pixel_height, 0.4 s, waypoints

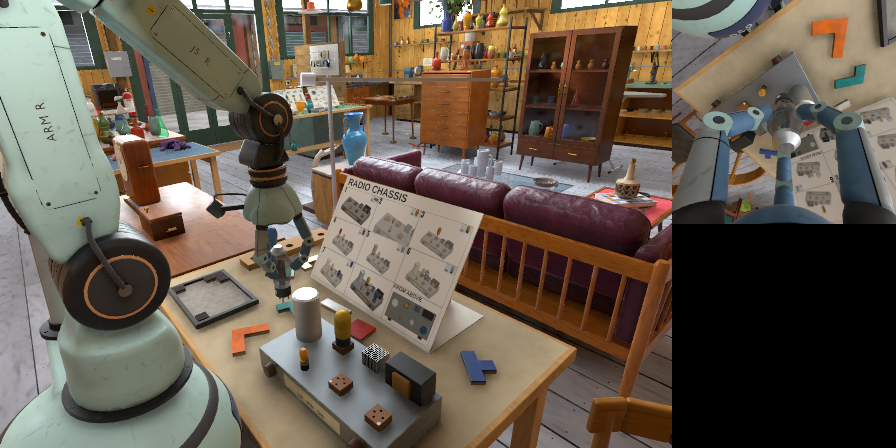R -114 328 622, 1 100 1, 36 -2 93, 33, tips 0 -24 146, 21 13 146, -22 13 145. Base. Camera 565, -2 38 92, 100 5 0

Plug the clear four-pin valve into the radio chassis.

R323302204499555499485t500523489i472483482m529485483 B500500500
